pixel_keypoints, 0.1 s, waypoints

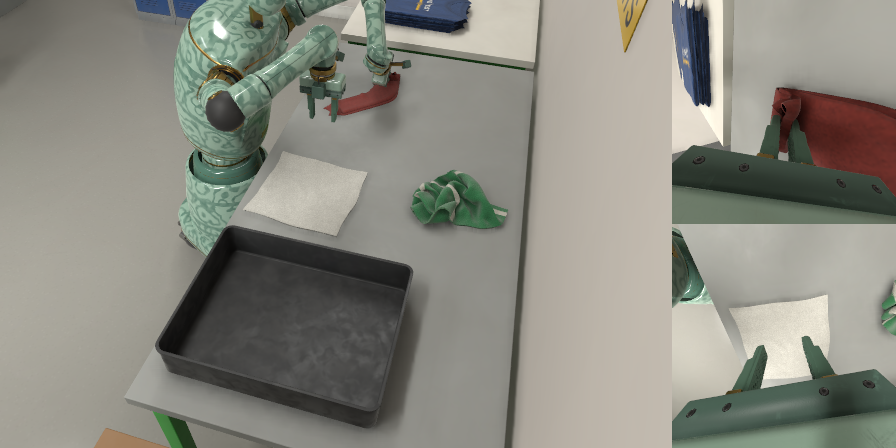R -34 -292 1473, -1 69 72, 96 20 -18, 49. L 180 -524 1942, 23 -1 97, -24 97 7, 12. Base. Camera 1063, 1 -69 -72

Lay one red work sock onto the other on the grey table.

R486277500474333500499339501 L544262499548286499552268499 B500500500
